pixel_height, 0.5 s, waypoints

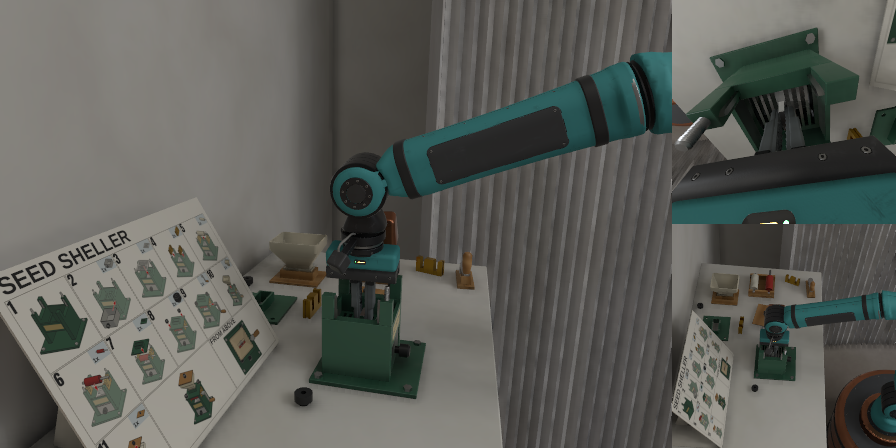R 48 355 768, 3 99 12, -97 0 25, 7. Camera 446, 0 25 97, 100 -1 0

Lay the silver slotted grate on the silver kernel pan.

R363313091500500500515
